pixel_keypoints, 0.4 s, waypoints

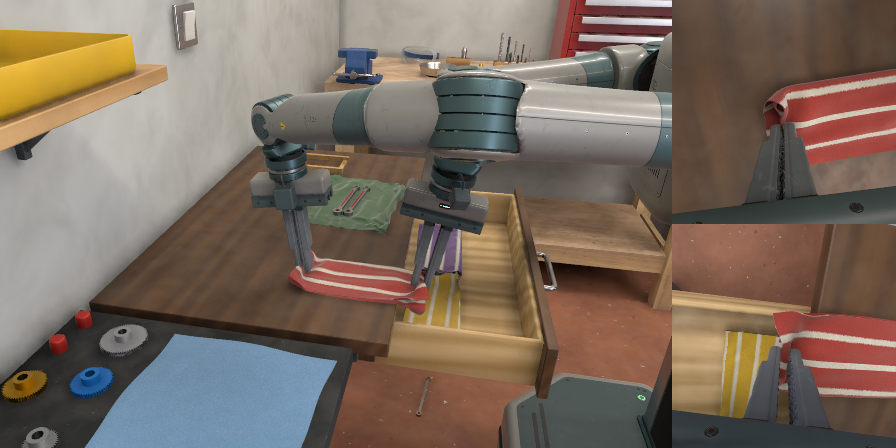R 146 93 933, -17 86 48, -96 -26 11, 10. L -56 68 972, 13 90 42, 97 -2 -25, 3. Base. Camera 1333, 1 -89 -45

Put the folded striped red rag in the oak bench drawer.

R608444477596542479581537478 L458423475474519477463519476 B500500500
